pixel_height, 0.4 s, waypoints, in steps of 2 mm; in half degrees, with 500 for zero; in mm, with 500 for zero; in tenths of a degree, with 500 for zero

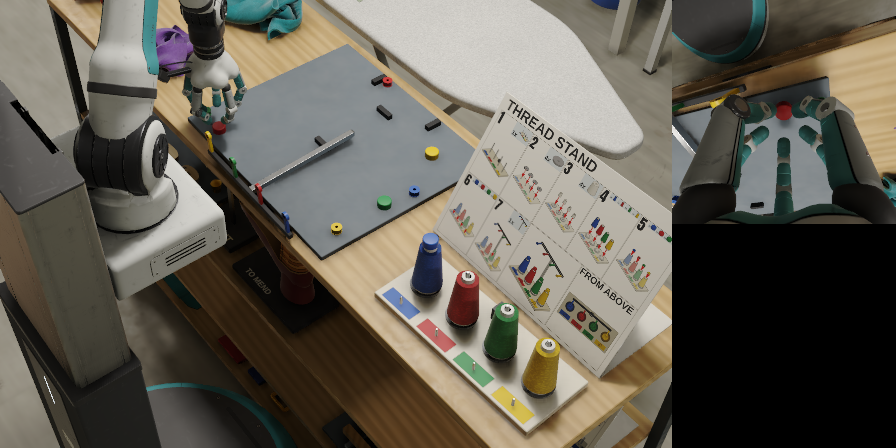R -247 1352 1546, 0 100 0, 54 0 84, 40, tips 0 -28 146, 27 -8 146, 17 22 147, -17 22 147, -27 -9 147. Base. Camera 2259, 0 74 67, 100 0 0

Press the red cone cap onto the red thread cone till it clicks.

R217117442500500500501t500500499i500499500m500500500r500500500l500500500 B500501500
